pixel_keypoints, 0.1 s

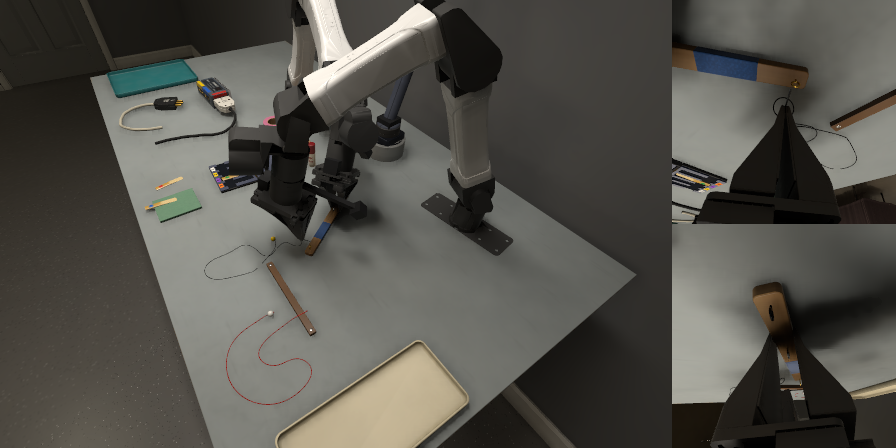R 3 -43 761, -19 92 36, 92 29 -26, 17. L -68 22 665, -20 62 76, -40 65 -64, 1. Camera 1381, 2 -70 -72

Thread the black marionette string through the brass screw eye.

R511390500494467499507472501 L479444471467514477470506472
